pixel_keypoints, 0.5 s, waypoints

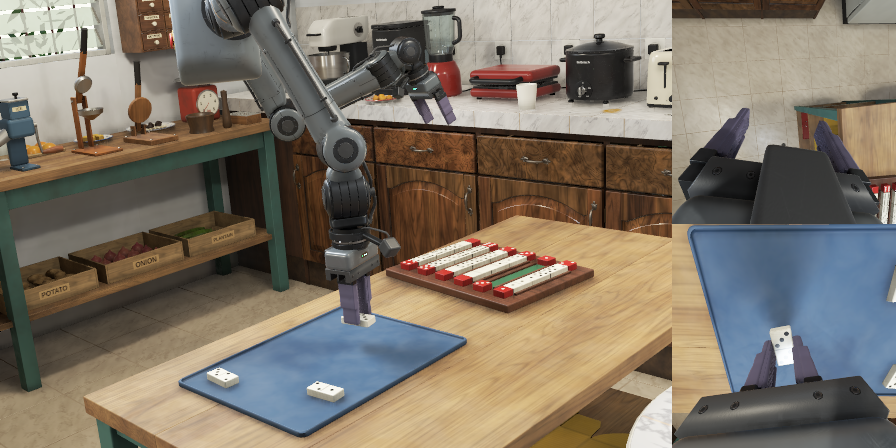R 37 152 1495, 9 96 27, -55 28 -79, 26. L 279 -287 2365, 47 80 37, 48 12 -87, 94. Base. Camera 1434, -8 -96 -27

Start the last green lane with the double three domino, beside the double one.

R583485556586576552587581564 L582284500 B500500500
